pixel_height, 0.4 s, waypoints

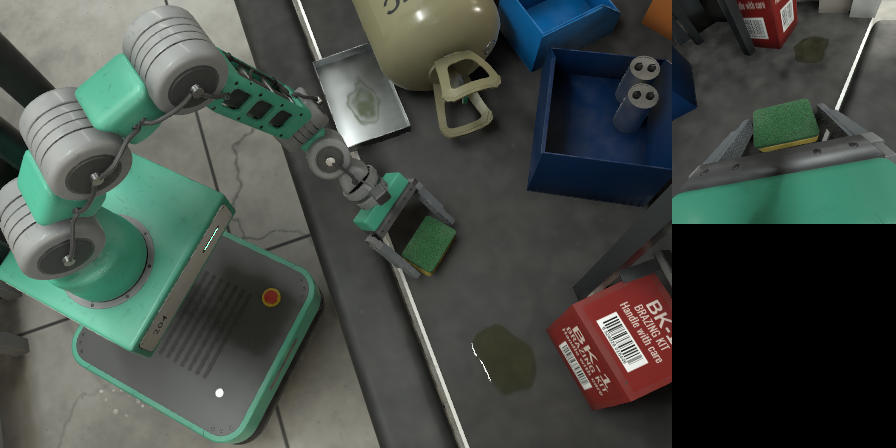R 42 1093 360, 64 63 -44, -56 -1 -83, 110. Camera 1120, -11 93 35, 99 12 0

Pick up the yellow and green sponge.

R428244026500500500500
